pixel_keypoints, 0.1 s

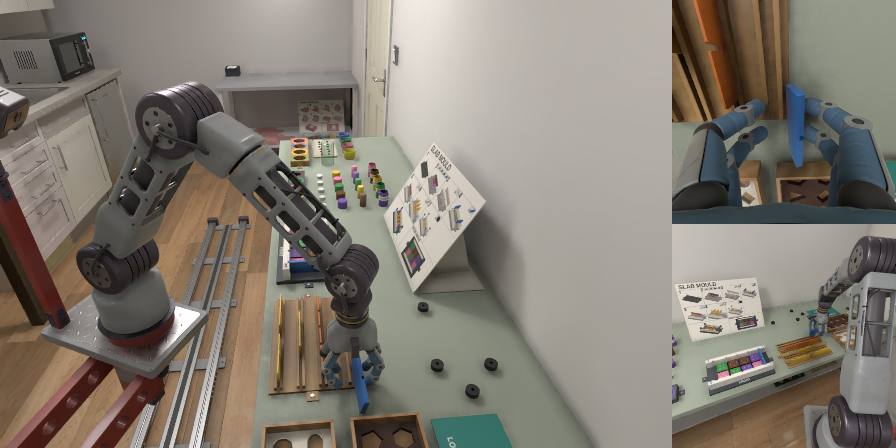R 32 298 829, 2 86 51, 100 -6 6, 41, tips 18 -28 147, 18 28 147, -18 28 147, -18 -28 147. Base. Camera 708, -1 -86 -50

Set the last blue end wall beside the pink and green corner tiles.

R515655500502721500529719500t500500500i500500500m500500500r500501500 B500500500
